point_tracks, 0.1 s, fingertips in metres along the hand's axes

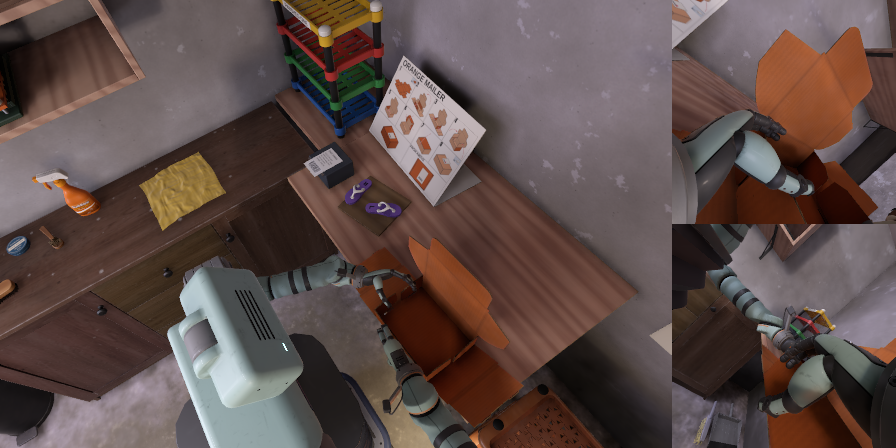R 132 313 1059, -9 2 100, -35 -94 -2, 55, tips 13 6 104, 17 73 105, 4 73 105. L 173 192 1083, 54 65 -53, -82 55 -16, 70, tips 13 2 105, 18 -81 105, 3 -82 105. Base. Camera 1941, -12 -53 -84
0: (395.8, 356.1, 0.940)
1: (390.0, 355.1, 1.060)
2: (380.0, 328.6, 1.059)
3 thumb: (0.013, 0.006, 0.104)
4 index: (0.017, 0.073, 0.105)
5 middle: (0.004, 0.073, 0.105)
10: (373.0, 262.7, 1.146)
11: (386.0, 304.0, 1.076)
12: (412.7, 284.6, 1.090)
13 thumb: (0.013, 0.002, 0.105)
14 index: (0.018, -0.081, 0.105)
15 middle: (0.003, -0.082, 0.105)
base: (0.000, 0.000, 0.000)

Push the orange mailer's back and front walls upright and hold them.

0: (395.0, 362.5, 0.926)
1: (389.2, 360.8, 1.046)
2: (379.2, 333.8, 1.045)
5 middle: (0.003, 0.074, 0.105)
10: (373.1, 264.4, 1.152)
11: (386.7, 305.8, 1.084)
12: (412.7, 285.1, 1.092)
13 thumb: (0.013, 0.001, 0.105)
15 middle: (0.003, -0.080, 0.105)
